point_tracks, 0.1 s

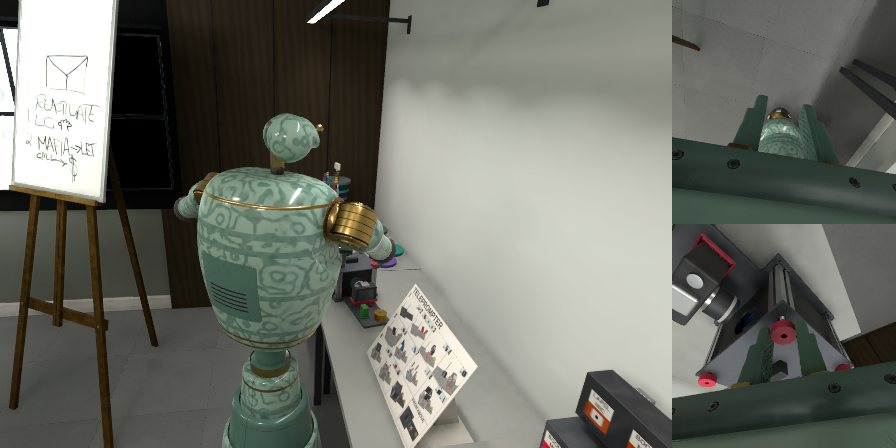R 14 164 1727, 0 82 57, -98 -10 15, 25. L -517 60 1903, -4 94 34, 97 -4 24, 35. Base. Camera 919, 4 -94 -35
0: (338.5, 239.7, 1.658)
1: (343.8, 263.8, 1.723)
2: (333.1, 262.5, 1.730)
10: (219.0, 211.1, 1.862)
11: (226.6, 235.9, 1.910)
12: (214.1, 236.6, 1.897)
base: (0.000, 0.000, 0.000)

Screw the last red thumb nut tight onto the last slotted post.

0: (338.5, 240.9, 1.659)
1: (340.9, 264.5, 1.726)
2: (336.1, 264.0, 1.729)
10: (219.0, 211.1, 1.862)
11: (226.6, 235.9, 1.910)
12: (214.1, 236.5, 1.896)
